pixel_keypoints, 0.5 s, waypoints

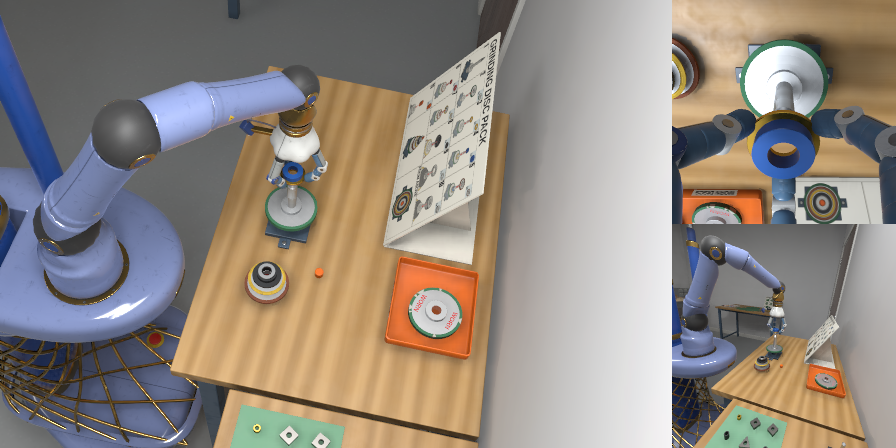R -84 -100 1482, -8 51 85, 65 -62 44, 44, tips 0 -30 146, 26 15 146, -26 15 146. Base. Camera 1402, 8 -51 -86

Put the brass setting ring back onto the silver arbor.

R458383520447447520465426516t500509497i488493495m513493495
